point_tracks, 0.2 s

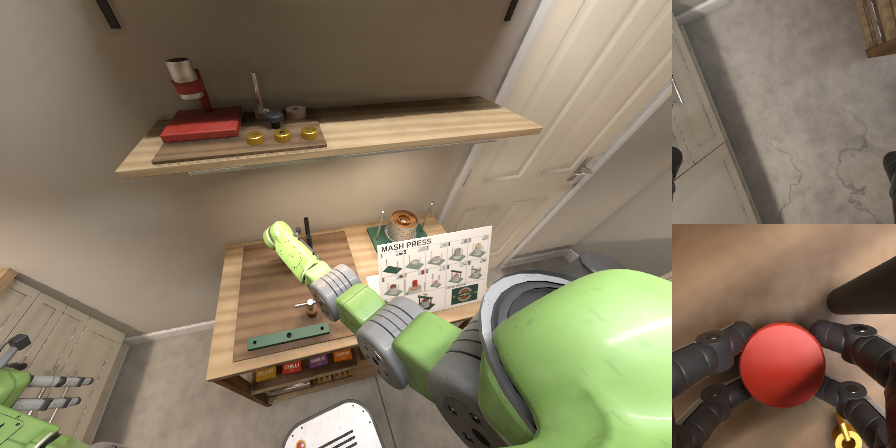R -159 147 943, 10 43 90, 95 23 -22, 31, tips 19 -25 146, 18 23 146, -18 23 146, -18 -24 146. L -642 354 495, -16 50 85, 97 24 4, 126, tips 18 74 147, 18 -74 147, -18 -74 147, -18 74 147. Base. Head -21 46. Camera 1679, 0 -69 -72
0: (289.2, 248.4, 0.835)
1: (291.7, 256.3, 0.948)
2: (302.8, 259.5, 0.937)
3: (0.019, -0.025, 0.146)
4: (0.018, 0.023, 0.146)
5: (-0.018, 0.023, 0.146)
6: (-0.018, -0.024, 0.146)
10: (-20.1, 390.3, 0.393)
11: (78.0, 390.2, 0.498)
12: (10.8, 375.9, 0.492)
13: (0.018, 0.074, 0.147)
14: (0.018, -0.074, 0.147)
15: (-0.018, -0.074, 0.147)
16: (-0.018, 0.074, 0.147)
base: (0.000, 0.000, 0.000)
head: (-0.366, 0.802)

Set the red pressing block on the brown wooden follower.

0: (289.3, 248.4, 0.836)
1: (293.7, 256.8, 0.947)
2: (301.0, 258.9, 0.939)
3: (0.019, -0.003, 0.137)
4: (0.018, -0.009, 0.131)
5: (-0.018, -0.009, 0.131)
6: (-0.018, 0.008, 0.131)
10: (-19.9, 390.1, 0.393)
11: (78.1, 390.1, 0.498)
12: (10.9, 375.8, 0.493)
